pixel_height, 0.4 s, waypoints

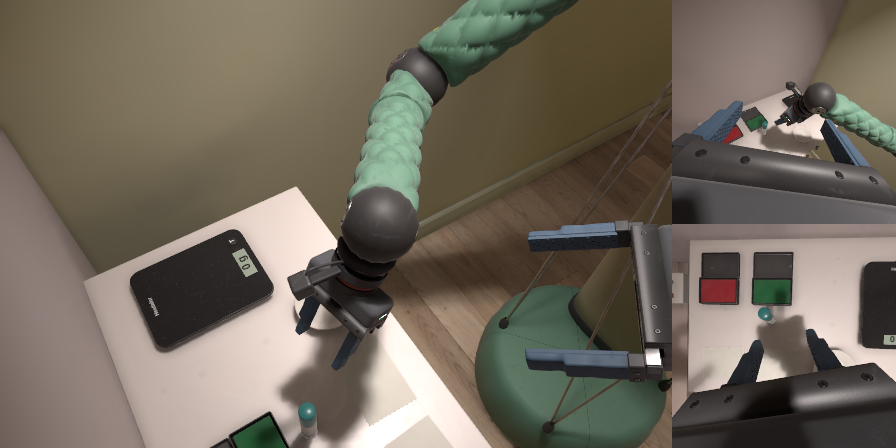R -17 684 315, -33 90 -28, -71 -4 71, 60. L 182 418 237, -90 39 21, 23 0 97, 110. Camera 858, 0 80 60, 100 0 0

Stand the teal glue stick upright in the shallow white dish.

R317388136504500491500 L541295440500500500500
